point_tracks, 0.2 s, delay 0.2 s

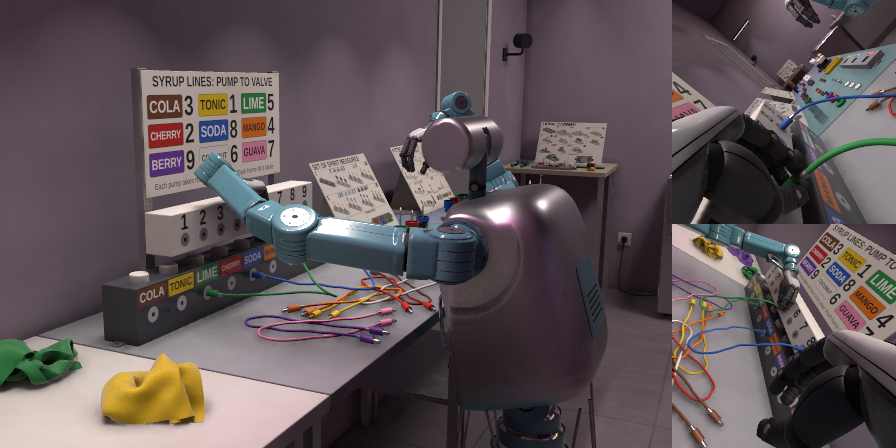R 224 -154 2135, -16 99 6, -87 -11 -47, 25, tips 15 27 125, 24 66 125, 6 67 125. L -188 -12 1873, 11 81 57, -41 56 -72, 10, tips 17 -35 124, 25 -59 126, 7 -59 125. Base. Camera 520, 0 -98 -18
0: (423.3, 124.0, 2.127)
1: (422.7, 168.4, 2.146)
2: (409.4, 166.1, 2.125)
3: (0.015, 0.027, 0.125)
4: (0.024, 0.066, 0.125)
5: (0.006, 0.067, 0.125)
10: (248.8, 175.8, 1.804)
11: (254.4, 221.3, 1.862)
12: (260.2, 214.5, 1.883)
13: (0.017, -0.035, 0.124)
14: (0.025, -0.059, 0.126)
15: (0.007, -0.059, 0.125)
base: (0.000, 0.000, 0.000)

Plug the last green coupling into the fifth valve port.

0: (422.3, 124.2, 2.128)
1: (421.9, 168.6, 2.146)
2: (408.6, 166.3, 2.125)
3: (0.015, 0.026, 0.124)
10: (247.8, 176.7, 1.803)
11: (254.0, 221.1, 1.865)
12: (257.9, 216.5, 1.879)
13: (0.018, -0.034, 0.124)
14: (0.025, -0.060, 0.126)
15: (0.007, -0.061, 0.125)
